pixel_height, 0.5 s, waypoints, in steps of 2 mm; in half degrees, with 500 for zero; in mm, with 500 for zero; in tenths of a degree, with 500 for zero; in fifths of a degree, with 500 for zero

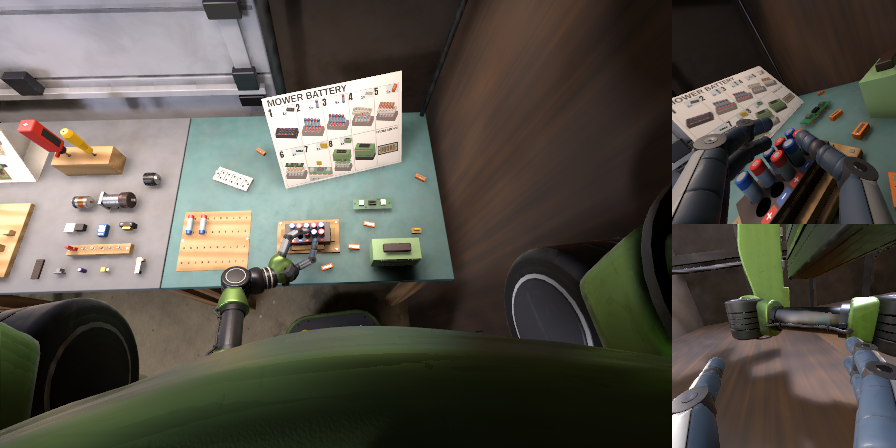R 229 519 -60, 3 -99 -13, 9 13 -99, 126, tips 0 -75 146, 12 74 147, -12 74 147. L -78 831 290, 60 -1 80, 66 56 -49, 25, tips 0 21 145, 12 -21 147, -12 -20 146. Base. Head -7 68. Camera 1794, 0 93 37, 100 0 0

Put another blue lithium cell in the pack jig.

R487388638t500500500i500500500m500500500 L282236477516544574500t500499500i500500500m500501500 B500500500 E500500
